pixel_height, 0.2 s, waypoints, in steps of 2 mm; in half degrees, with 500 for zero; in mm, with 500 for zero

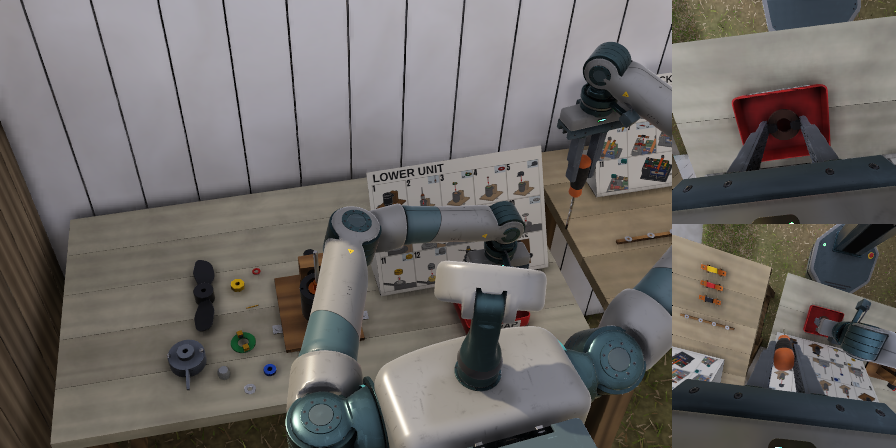R 472 1087 1242, -1 100 0, -95 -1 -31, 29. L 312 1414 1167, 0 100 0, -98 0 -21, 56. Camera 2287, -2 70 71, 100 3 0

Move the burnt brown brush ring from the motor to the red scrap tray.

R579171600500500500472 L489307428500500500490
